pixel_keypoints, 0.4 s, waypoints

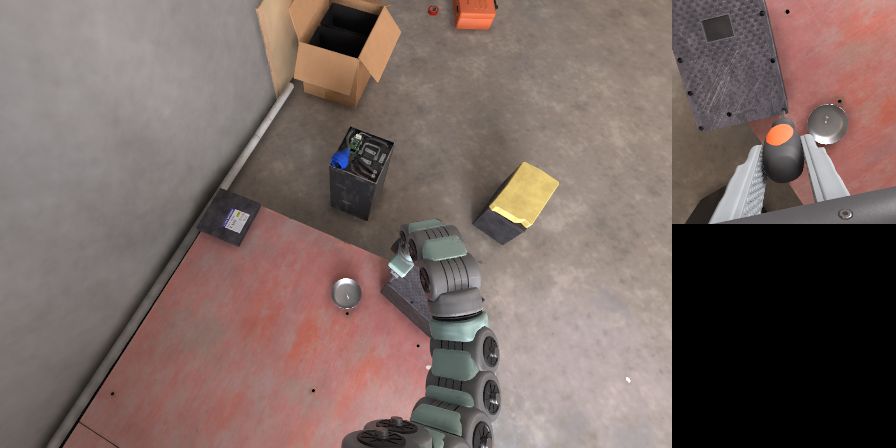R 178 118 911, 0 36 93, -68 68 -26, 34. Base. Head -26 69. Camera 1287, 0 -36 -93

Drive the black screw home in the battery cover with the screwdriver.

R573545493564551495563575493 B500500500
